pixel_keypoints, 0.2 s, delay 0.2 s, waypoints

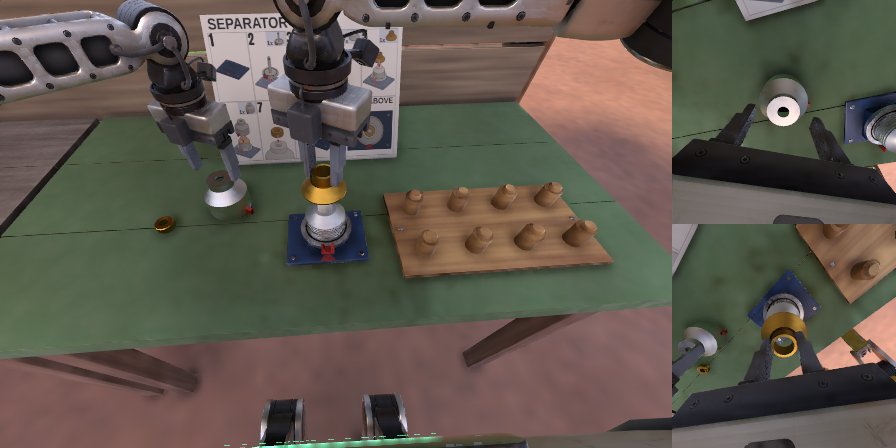R -19 -76 386, 0 62 79, 89 36 -28, 32. L -225 -105 491, 0 62 78, 93 28 -23, 76. Base. Head -3 52. Camera 424, 0 -62 -78

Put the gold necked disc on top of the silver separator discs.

R485351623477446589500459599 L353335528 B500500500 E500500
